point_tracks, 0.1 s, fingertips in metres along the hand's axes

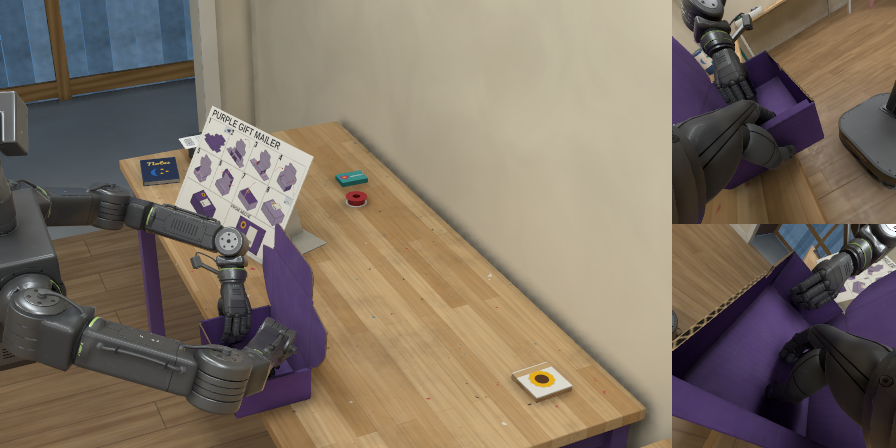R -148 329 2079, 5 86 51, -29 -48 83, 40, tips 12 13 104, 18 65 105, 3 66 105, -10 66 102, -23 68 92. L -249 243 2199, -25 89 39, -39 -46 80, 10, tips 13 -33 102, 17 -56 104, 4 -57 104, -11 -57 101, -23 -60 92. Base. Camera 2118, 0 -87 -50
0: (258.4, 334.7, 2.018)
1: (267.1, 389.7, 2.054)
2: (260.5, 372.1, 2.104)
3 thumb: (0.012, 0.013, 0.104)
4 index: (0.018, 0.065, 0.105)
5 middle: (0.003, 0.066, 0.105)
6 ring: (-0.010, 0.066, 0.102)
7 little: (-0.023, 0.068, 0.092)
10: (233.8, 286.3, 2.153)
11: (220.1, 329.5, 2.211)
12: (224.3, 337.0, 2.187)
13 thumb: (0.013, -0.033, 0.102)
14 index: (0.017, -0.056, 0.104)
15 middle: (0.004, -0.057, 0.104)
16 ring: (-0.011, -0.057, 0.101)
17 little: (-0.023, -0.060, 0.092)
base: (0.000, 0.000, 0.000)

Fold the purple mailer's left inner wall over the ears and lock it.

0: (258.4, 340.8, 2.027)
1: (267.6, 396.8, 2.059)
2: (260.4, 378.1, 2.114)
3 thumb: (0.012, 0.016, 0.104)
4 index: (0.019, 0.083, 0.105)
7 little: (-0.023, 0.067, 0.092)
10: (235.9, 293.1, 2.151)
11: (221.9, 335.5, 2.211)
12: (224.7, 341.0, 2.195)
13 thumb: (0.015, -0.046, 0.098)
14 index: (0.017, -0.057, 0.104)
16 ring: (-0.010, -0.056, 0.101)
17 little: (-0.023, -0.062, 0.092)
